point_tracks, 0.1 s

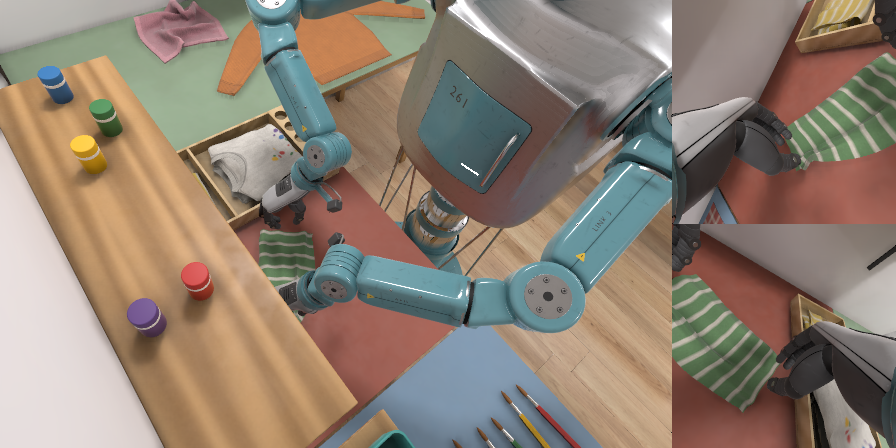R -109 -6 908, 4 50 86, -99 13 -3, 26, tips 15 26 124, 21 68 125, 4 68 125. L -88 173 803, 5 50 86, 99 -13 1, 26, tips 15 -26 124, 21 -67 126, 4 -68 125. Base. Camera 866, 11 -51 -85
0: (276.6, 189.3, 0.804)
1: (296.0, 219.0, 0.908)
2: (275.0, 221.7, 0.907)
3: (0.015, 0.026, 0.124)
4: (0.021, 0.068, 0.125)
5: (0.004, 0.068, 0.125)
10: (279.5, 289.4, 0.700)
11: (301.6, 310.0, 0.804)
12: (278.1, 313.1, 0.803)
13: (0.015, -0.026, 0.124)
14: (0.021, -0.067, 0.126)
15: (0.004, -0.068, 0.125)
base: (0.000, 0.000, 0.000)

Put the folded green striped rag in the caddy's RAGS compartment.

0: (275.8, 188.4, 0.800)
1: (294.5, 218.3, 0.905)
2: (273.4, 220.9, 0.903)
10: (282.7, 288.8, 0.696)
11: (303.0, 309.4, 0.801)
12: (279.4, 312.5, 0.799)
